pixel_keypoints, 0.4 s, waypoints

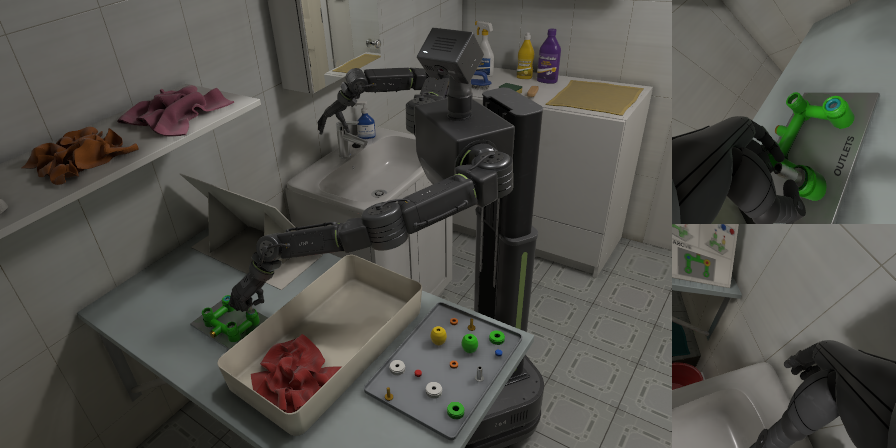R -5 -338 2008, 12 83 55, -98 1 19, 81, tips 13 -10 103, 18 89 104, 3 90 105, -11 90 102, -24 88 86. L -232 224 1474, 11 82 56, 93 -29 24, 14, tips 14 -20 91, 14 -57 92, 6 -36 60, -8 -34 53, -18 -34 47. Base. Camera 1038, -11 -82 -55

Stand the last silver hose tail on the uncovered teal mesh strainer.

R494313500511359500484361500 L404565491417615491408620492t500500500i500499500m500500502r500500502l500500501 B500500500
